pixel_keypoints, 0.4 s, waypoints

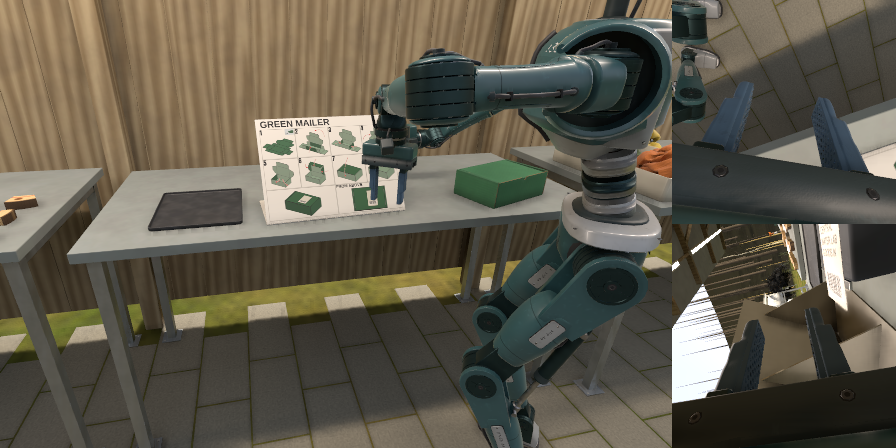R 166 -283 1421, -95 18 -25, 5 90 44, 36. L 115 -63 904, -1 91 41, -91 -18 38, 50. Base. Camera 475, 1 -91 -42

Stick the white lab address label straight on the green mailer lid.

R577384501547379501547402501 L553378499535454500565461500 B500500500
